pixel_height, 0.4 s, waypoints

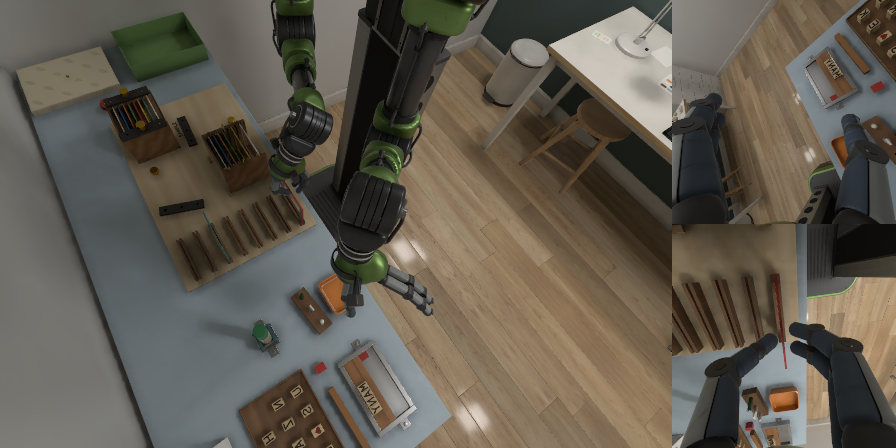R -46 784 457, 7 100 4, 84 -8 53, 12, tips 0 -16 146, 12 14 146, -12 14 146. L 148 598 111, 52 71 -46, -81 59 0, 126, tips 0 75 145, 12 -74 147, -12 -74 147. Base. Camera 917, 9 91 41, 100 -9 0

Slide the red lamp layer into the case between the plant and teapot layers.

R289188121500500500501t500500500i500501500m500501500 L385306319 B500500500
